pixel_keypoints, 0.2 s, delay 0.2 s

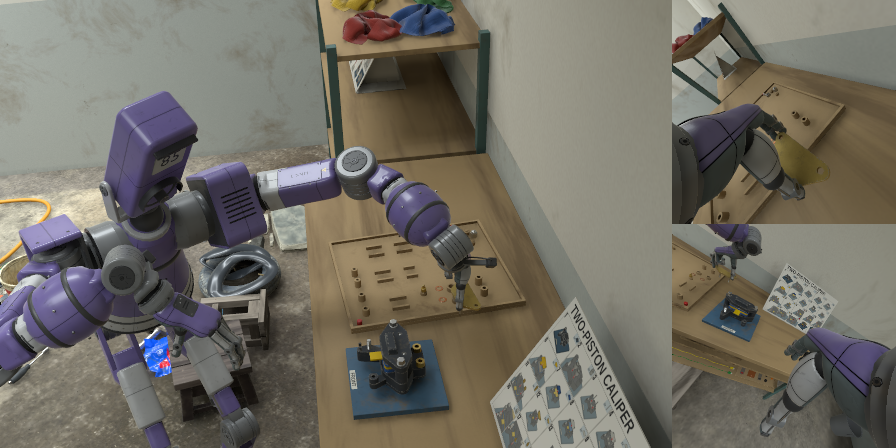R -229 230 1359, 8 83 56, 99 1 -16, 96, tips 15 -12 123, 21 106 124, 4 106 125, -13 107 122. L 281 150 1717, 8 83 55, -19 56 -81, 83, tips 15 1 125, 24 -98 126, 5 -95 125, -10 -43 56. Base. Camera 2014, -7 -83 -55

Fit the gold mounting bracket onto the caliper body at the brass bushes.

R360613500 L600560454599648458605608452t499485501i497507501m502508500r500501500 B500500500
